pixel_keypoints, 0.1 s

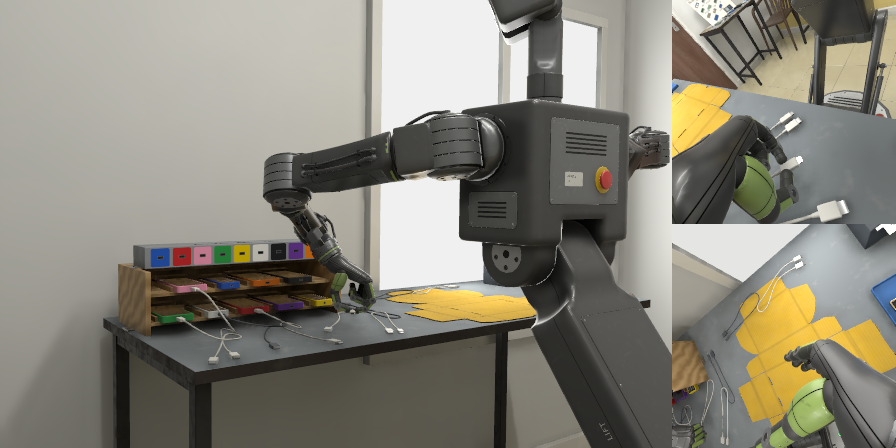R 461 -47 1800, -72 44 -53, -5 74 67, 96, tips 15 -12 123, 21 106 124, 4 106 125, -13 107 122, -28 104 102. L 40 204 1451, -3 99 -13, -100 -2 6, 2, tips 18 -33 107, 19 -56 108, 6 -45 63, -10 -43 56, -22 -42 51. Base. Camera 303, 1 -100 -5

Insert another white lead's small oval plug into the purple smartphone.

R688447500 L517553500510633501517633499t500496496i502508494m500500501r500500500l500500500 B500500500
